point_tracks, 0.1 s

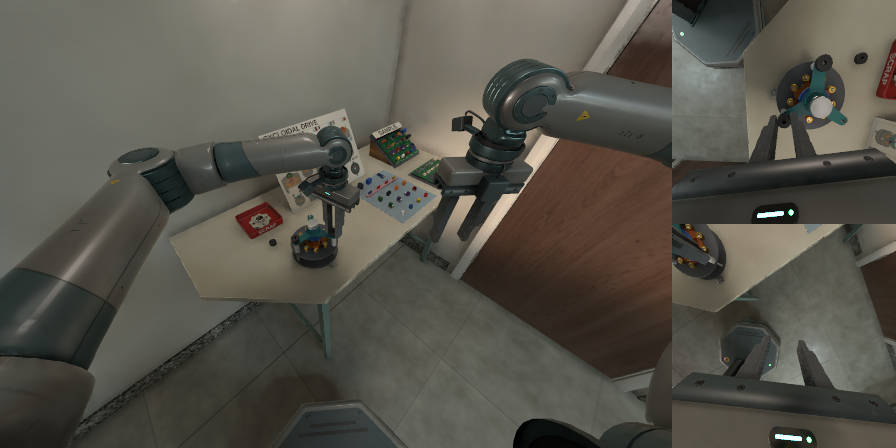R 236 21 467, 0 71 70, 100 -5 5, 50. L -7 20 661, 0 71 70, -81 -41 42, 24. Base. Camera 1352, 0 -71 -70
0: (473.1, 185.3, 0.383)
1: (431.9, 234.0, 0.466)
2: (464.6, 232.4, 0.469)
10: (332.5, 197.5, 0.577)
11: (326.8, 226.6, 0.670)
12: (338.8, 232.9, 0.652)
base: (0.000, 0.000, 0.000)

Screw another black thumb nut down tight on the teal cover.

0: (472.9, 185.4, 0.383)
1: (431.8, 234.0, 0.466)
2: (464.4, 232.4, 0.469)
10: (332.4, 197.2, 0.578)
11: (323.6, 227.5, 0.668)
12: (342.6, 231.5, 0.656)
